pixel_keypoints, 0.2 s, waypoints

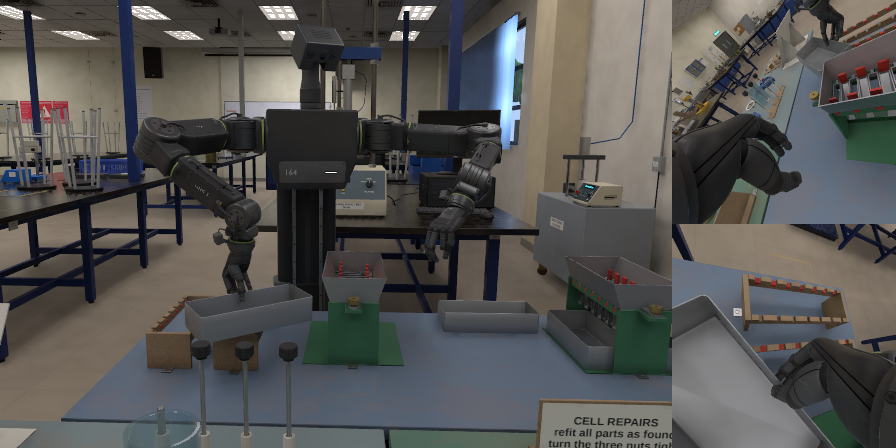R -229 177 1271, 32 93 -20, -60 36 72, 2, tips 13 32 104, 17 48 106, 3 47 104, -11 42 102, -23 43 92. L 244 75 1250, -1 99 17, 76 -10 64, 29, tips 13 -19 104, 20 -60 105, 5 -60 105, -8 -34 55, -18 -32 49. Base. Camera 562, 1 -99 -17

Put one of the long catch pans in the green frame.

R390530537412593554408596547t500512496i500489496m500497499r500499500l500500500 L604471500607544498596548502t500500500i500500500m500501500r500500500l500500500
